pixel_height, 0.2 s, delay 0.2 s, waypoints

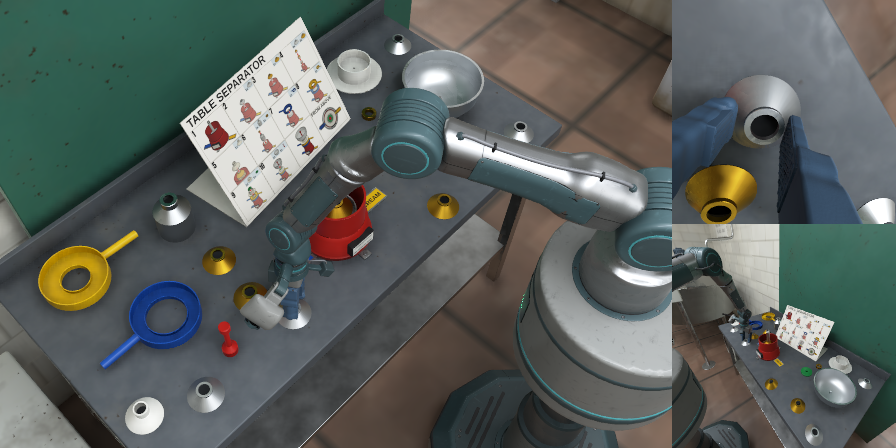R -100 1406 746, -5 98 -20, -19 -20 -96, 40. Base. Camera 1442, 0 82 57, 100 0 0

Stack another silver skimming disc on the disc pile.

R289311033499520499493
